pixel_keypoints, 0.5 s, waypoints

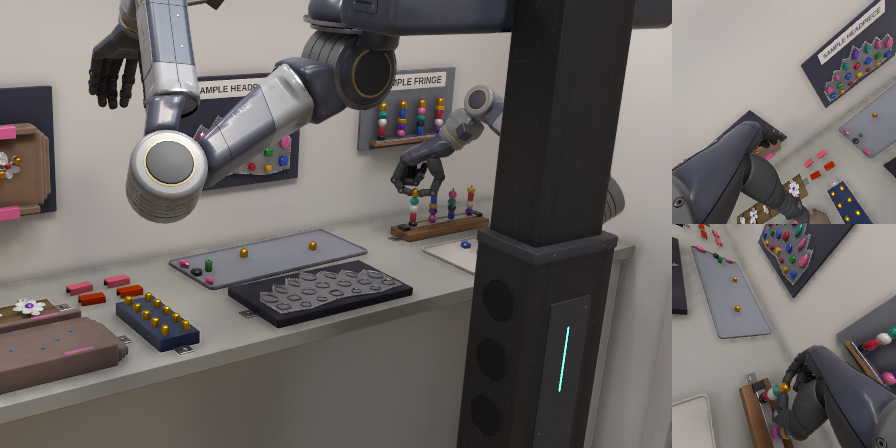R 159 -53 1901, -10 94 32, -97 -17 18, 4, tips 17 32 105, 18 59 107, 7 43 72, -10 40 64, -21 39 58. L -299 -174 1392, -5 95 31, 57 28 -77, 96, tips 15 12 123, 21 -106 124, 4 -106 125, -13 -107 122, -28 -104 102. Base. Camera 1434, 6 -95 -31

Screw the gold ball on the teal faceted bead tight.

R583375497579461496576457502t501505499i501494498m500500494r500501495l500500496 L298204500315337500284315500 B501500500
